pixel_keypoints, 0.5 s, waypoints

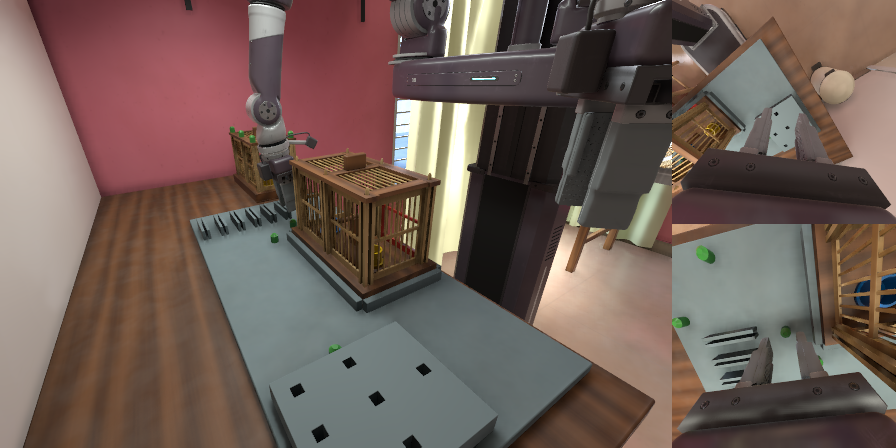R -117 -52 761, 16 85 49, 50 36 -79, 34. L 200 -18 240, 2 91 42, -25 42 -87, 34. Base. Camera 1137, -3 -90 -43

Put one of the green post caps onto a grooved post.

R444428530451488527459499528 L816191500 B500500500
